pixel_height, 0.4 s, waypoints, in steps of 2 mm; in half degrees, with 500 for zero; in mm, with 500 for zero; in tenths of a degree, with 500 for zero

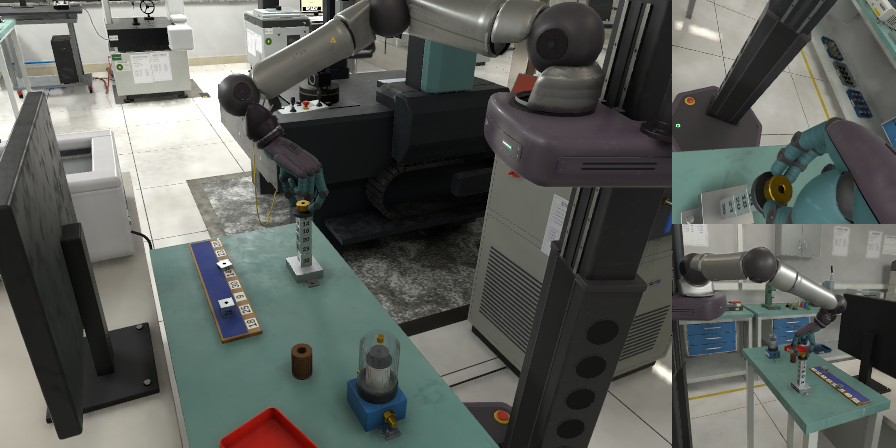R -61 440 915, 0 100 0, 96 0 -27, 23, tips 15 30 124, 24 67 125, 7 68 126, -10 40 66, -21 40 59. Base. Camera 1455, 1 47 88, 100 -1 0

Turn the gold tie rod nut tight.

R302201508500615500479t503532487i498482495m498483493r500500497l500500497 B499500500
